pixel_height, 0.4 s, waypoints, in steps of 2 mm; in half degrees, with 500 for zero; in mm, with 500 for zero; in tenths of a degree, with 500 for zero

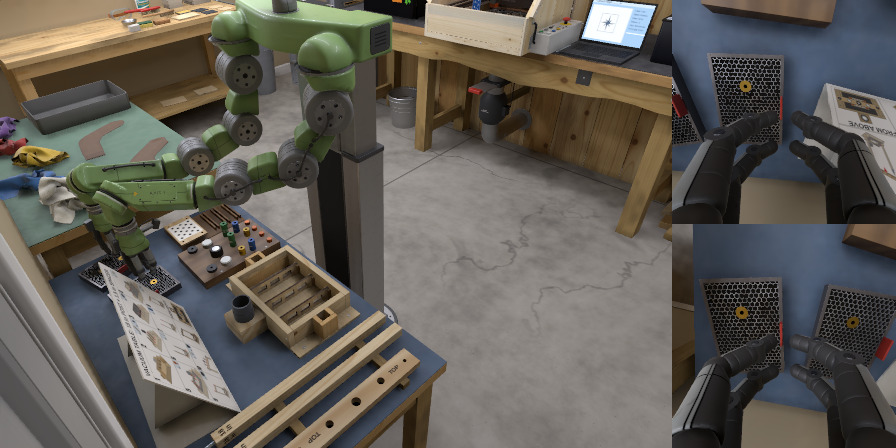R -741 886 1121, 0 100 0, 84 0 -55, 12, tips 19 -14 147, 18 14 146, -18 14 146, -18 -14 146. L -604 870 992, 0 100 0, 72 0 -69, 13, tips 18 14 147, 18 -14 147, -18 -14 147, -18 14 147. Base. Camera 1663, -4 60 80, 100 6 0

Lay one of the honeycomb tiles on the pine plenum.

R122266350t500499499i500500500m500500500r500500500 L151293349500500500501i500500500m500500500r500500500
